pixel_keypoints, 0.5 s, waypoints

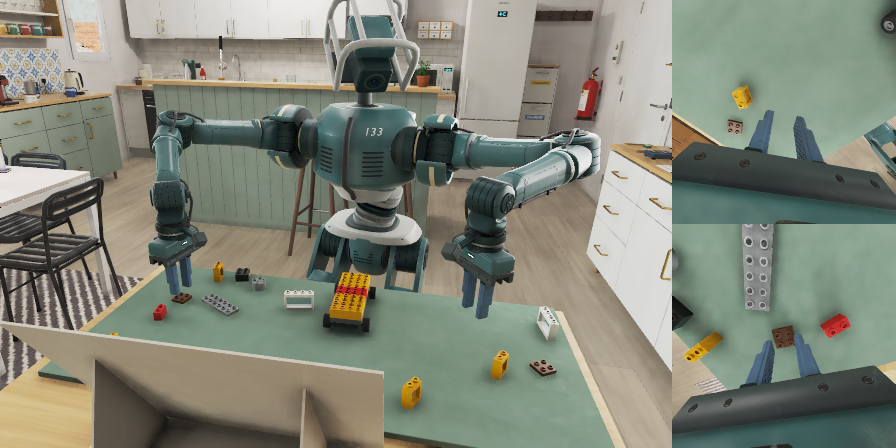R -346 137 1006, -1 93 36, -37 33 -87, 29. L 254 150 824, -1 93 37, -37 -35 86, 29. Base. Camera 546, 1 -93 -36

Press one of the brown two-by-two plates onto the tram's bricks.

R339516500 L664541472647622474664643472
